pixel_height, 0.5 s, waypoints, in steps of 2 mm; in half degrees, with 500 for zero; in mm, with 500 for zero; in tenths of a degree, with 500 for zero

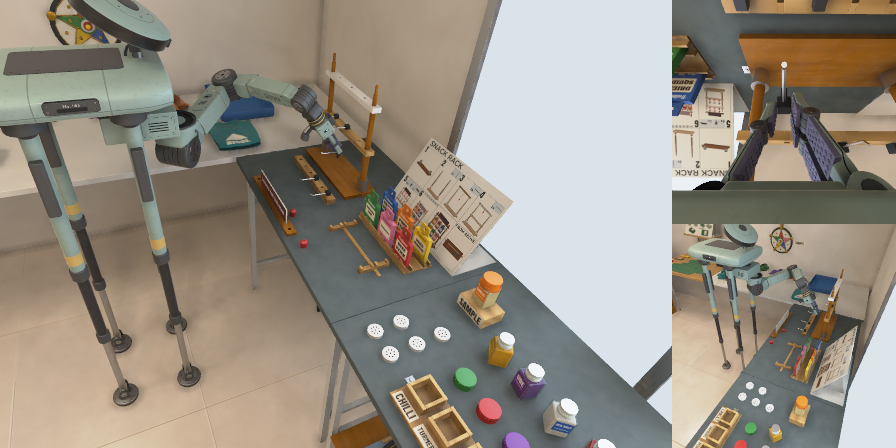R 74 787 1444, 52 82 25, -43 0 90, 17. Base. Camera 1772, 6 62 78, 100 -9 0

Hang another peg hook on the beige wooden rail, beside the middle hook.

R354127528500500501483 B500500500
